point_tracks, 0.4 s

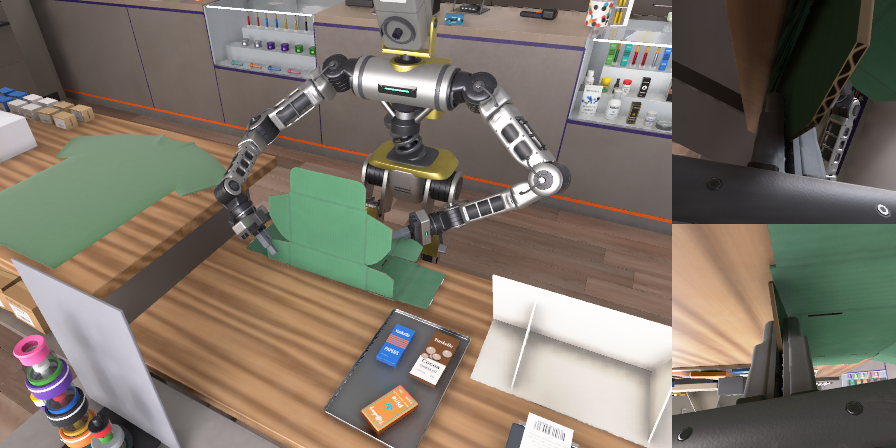R -176 72 1374, 61 79 9, 45 -44 78, 2. L 157 44 1421, -95 31 -3, -18 -63 -75, 3. Base. Camera 892, -4 -81 -58
0: (246.7, 215.0, 1.363)
1: (271.0, 250.1, 1.365)
2: (275.3, 246.4, 1.382)
10: (426.8, 225.2, 1.425)
11: (388.0, 235.6, 1.413)
12: (388.8, 240.3, 1.430)
base: (0.000, 0.000, 0.000)

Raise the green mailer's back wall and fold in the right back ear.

0: (253.0, 210.5, 1.372)
1: (273.0, 247.8, 1.372)
2: (278.6, 244.2, 1.381)
10: (426.2, 221.3, 1.409)
11: (387.4, 235.1, 1.407)
12: (388.5, 238.4, 1.424)
